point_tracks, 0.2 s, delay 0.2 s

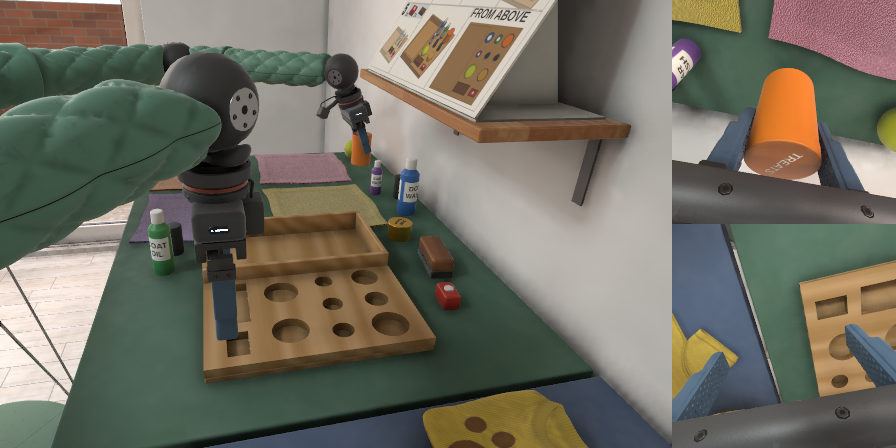R -124 77 514, -4 90 44, -25 -44 86, 110. L 76 -217 1284, 30 82 49, -25 -43 87, 53. Base. Camera 460, 4 -90 -44
0: (215.6, 191.7, 0.461)
1: (226.0, 329.5, 0.458)
2: (220.7, 262.4, 0.570)
10: (350.1, 103.5, 1.225)
11: (358.5, 140.7, 1.316)
12: (366.3, 148.3, 1.253)
base: (0.000, 0.000, 0.000)

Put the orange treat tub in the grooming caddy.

0: (215.6, 191.4, 0.461)
1: (226.1, 329.1, 0.458)
2: (220.8, 262.1, 0.570)
10: (328.1, 98.3, 1.161)
11: (338.5, 138.4, 1.248)
12: (344.8, 145.5, 1.192)
